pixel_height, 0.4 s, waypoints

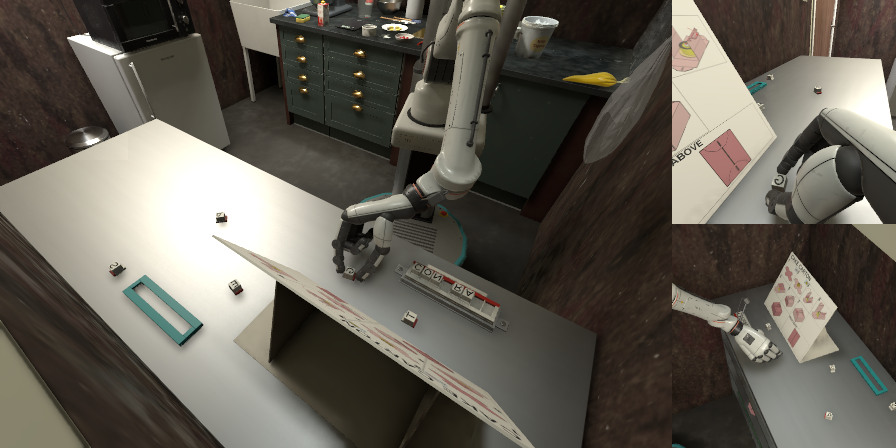R 36 563 408, -28 79 -54, -91 -5 41, 12, tips 22 42 176, 22 88 178, 9 62 106, -14 57 94, -30 56 84. Base. Camera 585, 0 72 69, 100 -1 0

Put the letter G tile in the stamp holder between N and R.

R350267022501500500491t499505500i501492500m500500500r500500500l500500500
